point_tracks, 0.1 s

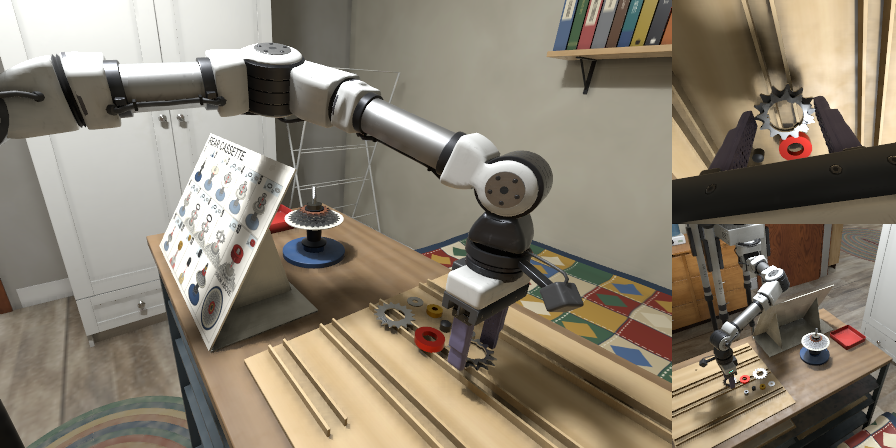R 183 164 447, -4 93 37, -82 18 -54, 60. Base. Camera 377, 3 -93 -38
0: (492.0, 266.9, 0.402)
1: (490.1, 335.4, 0.469)
2: (454.0, 358.5, 0.425)
base: (0.000, 0.000, 0.000)

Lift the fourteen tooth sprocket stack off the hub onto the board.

0: (487.1, 285.9, 0.411)
1: (485.2, 351.9, 0.475)
2: (453.1, 373.0, 0.437)
